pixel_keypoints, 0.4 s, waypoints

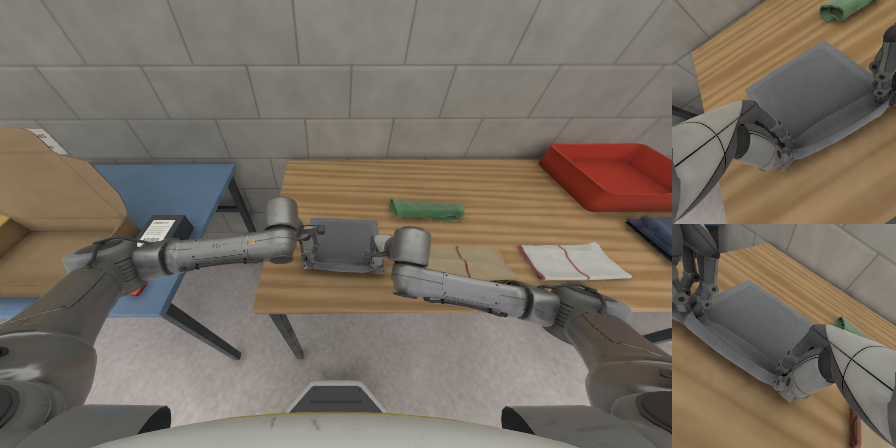R 112 126 692, -13 74 66, -4 -67 74, 1, tips 17 40 135, 25 55 136, 7 60 135, -11 53 129. L -75 110 694, 12 88 46, -9 47 -88, 0, tips 19 -50 133, 27 -64 136, 7 -65 134, -11 -55 129. Base. Head 0 49. Camera 643, 0 -66 -75

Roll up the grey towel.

R543502538536555502534551494t505539480i495478489m499488494r500500500 L468499506475553503476548503t504470483i495522491m499505498r500500500 B500500500
